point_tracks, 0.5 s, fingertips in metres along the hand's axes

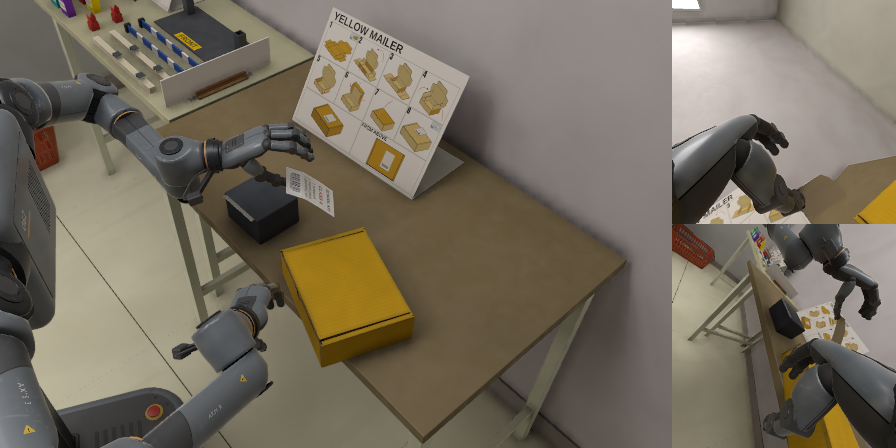R -134 182 1149, 26 52 82, -1 -84 53, 63, tips 17 7 123, 27 86 125, 6 86 124, -16 86 121. L -77 -107 1192, 83 33 45, -55 61 57, 64, tips 17 -6 123, 27 -86 125, 6 -86 124, -16 -86 121. Base. Camera 1833, 0 -69 -72
0: (235.5, 295.4, 1.050)
1: (259.7, 345.1, 1.126)
2: (262.3, 302.6, 1.171)
3 thumb: (0.017, 0.007, 0.123)
4 index: (0.027, 0.086, 0.125)
5 middle: (0.006, 0.086, 0.124)
6 ring: (-0.016, 0.086, 0.121)
10: (236.5, 141.2, 1.137)
11: (282.7, 180.4, 1.215)
12: (305.8, 150.7, 1.168)
13 thumb: (0.017, -0.006, 0.123)
14 index: (0.027, -0.086, 0.125)
15 middle: (0.006, -0.086, 0.124)
16 ring: (-0.016, -0.086, 0.121)
base: (0.000, 0.000, 0.000)

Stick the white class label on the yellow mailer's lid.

0: (253.7, 295.2, 1.081)
1: (275.9, 343.6, 1.157)
2: (277.8, 302.2, 1.202)
4 index: (0.027, 0.087, 0.124)
10: (236.6, 141.5, 1.137)
11: (282.7, 180.9, 1.215)
12: (305.9, 151.1, 1.168)
13 thumb: (0.018, -0.005, 0.124)
16 ring: (-0.016, -0.087, 0.121)
